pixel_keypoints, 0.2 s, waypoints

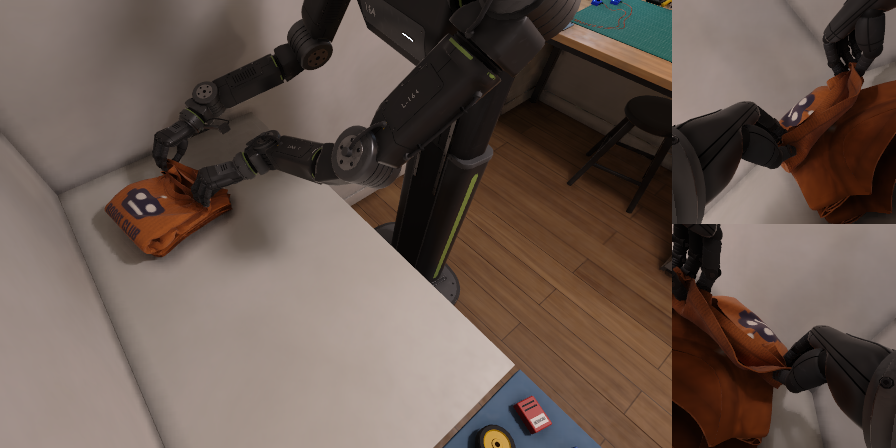R -421 -143 946, -33 86 39, -50 19 -85, 1, tips 14 34 103, 13 49 105, 2 47 106, -11 40 102, -23 43 92. L -312 -65 885, -52 68 52, 76 8 64, 1, tips 14 -33 103, 17 -47 106, 6 -47 107, -11 -39 102, -23 -40 92. Base. Camera 738, -1 -61 -79

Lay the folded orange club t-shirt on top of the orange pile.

R342346502337415499332414505t503523487i503483493m502490495r500500500l500500500 L387399502371459499365457505t502475486i500518492m499513493r500500500l500500500 B500500500
